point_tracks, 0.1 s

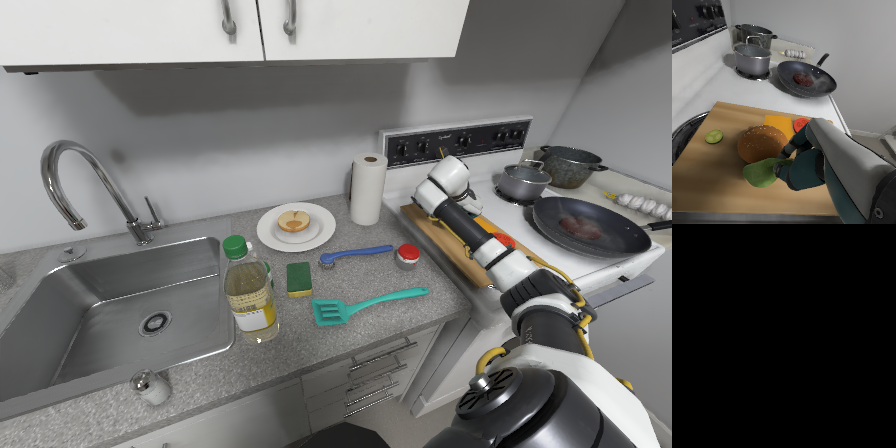R 365 -35 757, -2 49 87, 100 -2 4, 0, tips 15 38 124, 16 53 125, 7 44 66, -10 42 58, -22 41 53. Base. Head -33 37. Camera 552, 1 -78 -63
0: (473.0, 188.0, 0.652)
1: (449.8, 211.9, 0.757)
2: (456.1, 211.8, 0.757)
3: (0.015, 0.038, 0.124)
4: (0.016, 0.053, 0.125)
5: (0.007, 0.044, 0.066)
6: (-0.010, 0.042, 0.058)
7: (-0.022, 0.041, 0.053)
base: (0.000, 0.000, 0.000)
head: (-0.576, 0.646)

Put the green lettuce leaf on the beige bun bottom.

0: (471.5, 190.5, 0.655)
1: (448.6, 214.0, 0.759)
2: (454.9, 213.8, 0.760)
3: (0.015, 0.044, 0.122)
4: (0.017, 0.048, 0.123)
6: (-0.010, 0.041, 0.059)
7: (-0.021, 0.041, 0.053)
